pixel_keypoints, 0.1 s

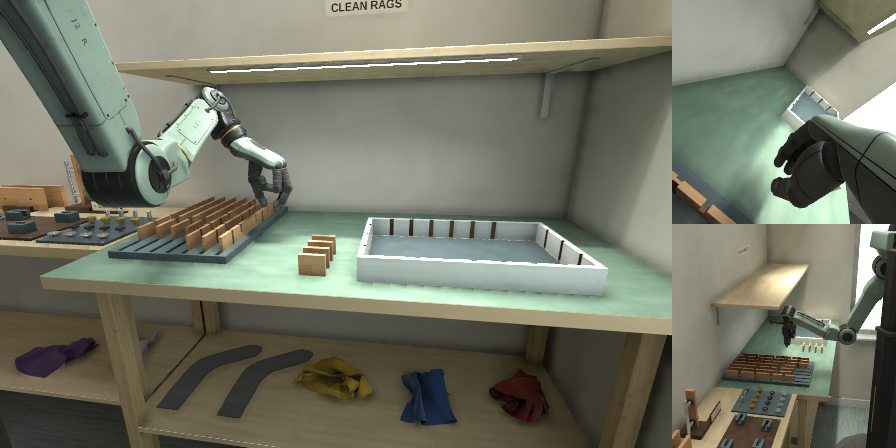R -167 -59 887, 3 96 27, 100 0 -8, 15, tips 19 39 149, 31 74 150, 8 74 150, -13 49 80. Base. Camera 295, -2 -96 -28

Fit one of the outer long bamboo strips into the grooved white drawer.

R422394543418462544434462541t501500500i500500500m500500500r500500500 B500500500
